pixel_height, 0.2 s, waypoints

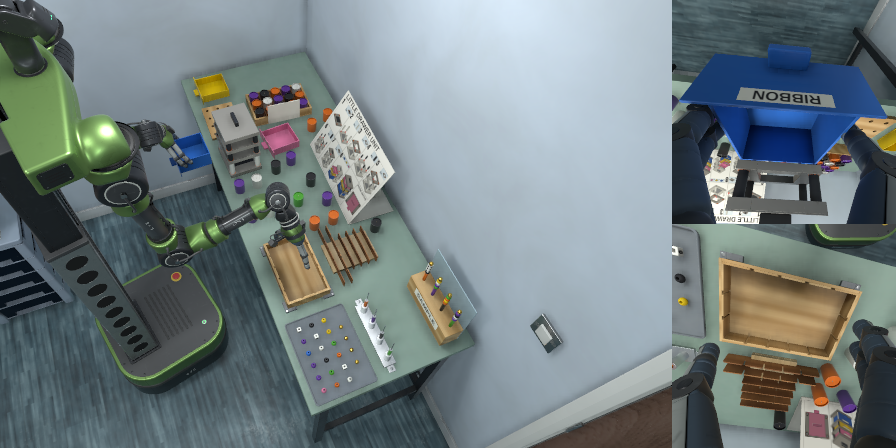R -42 1490 833, 0 100 0, -66 0 76, 126, tips 0 -75 146, 12 74 147, -12 74 147. L -470 1513 1249, 38 90 18, -43 0 90, 106, tips 0 61 146, 12 -62 147, -12 -62 147. Base. Camera 1669, 6 84 53, 100 -7 0

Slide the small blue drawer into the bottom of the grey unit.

R292248179500500500500i500500500m500500500 L194158085500500500486t500482502i500515502m500517502 B500500500
